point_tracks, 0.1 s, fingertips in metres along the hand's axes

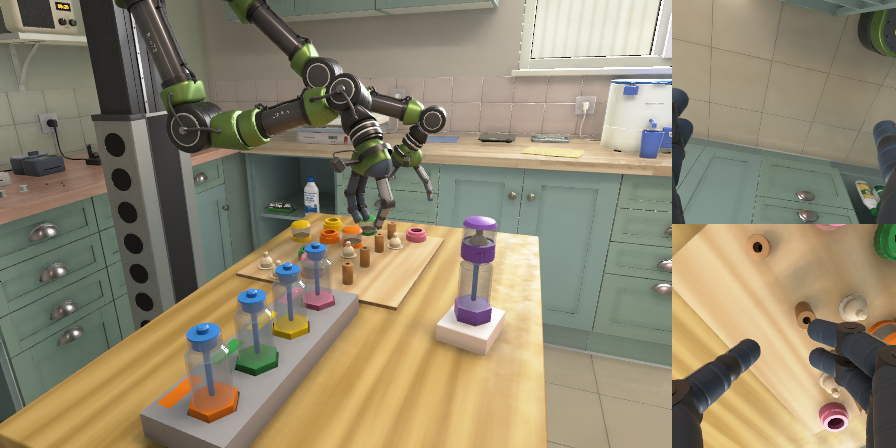R 66 -13 872, 1 94 33, -57 -27 78, 34, tips 0 -26 145, 12 25 147, -12 25 146. L 212 -91 1346, 2 94 33, -96 -7 26, 126, tips 0 75 145, 12 -74 147, -12 -74 147. Base. Camera 1262, -2 -94 -33
0: (369.9, 156.0, 0.832)
1: (377.6, 220.2, 0.851)
2: (360.3, 213.1, 0.892)
3 thumb: (0.000, -0.026, 0.145)
4 index: (0.012, 0.025, 0.147)
5 middle: (-0.012, 0.025, 0.146)
10: (406.0, 153.8, 1.306)
11: (380.9, 191.8, 1.365)
12: (429.3, 194.3, 1.327)
13 thumb: (0.000, 0.075, 0.145)
14 index: (0.012, -0.074, 0.147)
15 middle: (-0.012, -0.074, 0.147)
base: (0.000, 0.000, 0.000)

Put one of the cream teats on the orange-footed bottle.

0: (383.8, 160.7, 0.894)
1: (392.9, 219.8, 0.917)
2: (372.9, 214.4, 0.952)
3 thumb: (0.000, -0.027, 0.145)
4 index: (0.012, 0.026, 0.147)
5 middle: (-0.012, 0.025, 0.147)
10: (406.1, 153.8, 1.306)
11: (380.9, 191.8, 1.365)
12: (429.3, 194.4, 1.328)
